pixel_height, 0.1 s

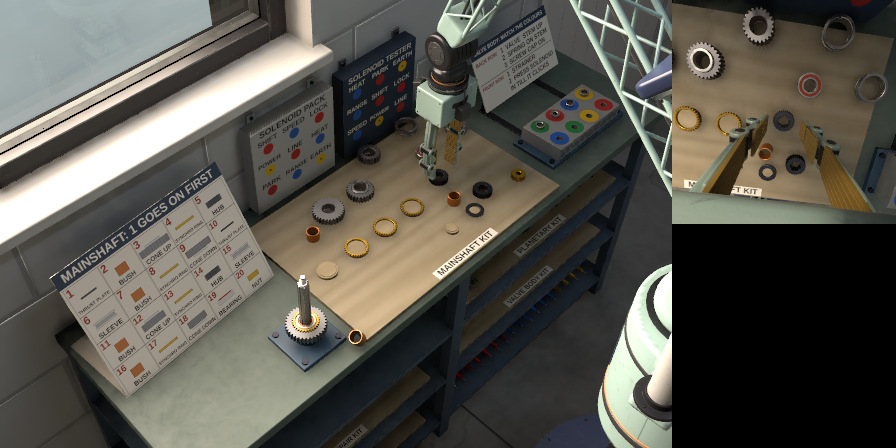R 223 1457 1540, 0 100 0, 73 0 68, 64. Camera 1531, -1 74 68, 100 2 0

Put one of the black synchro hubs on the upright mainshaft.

R439164060500500500500
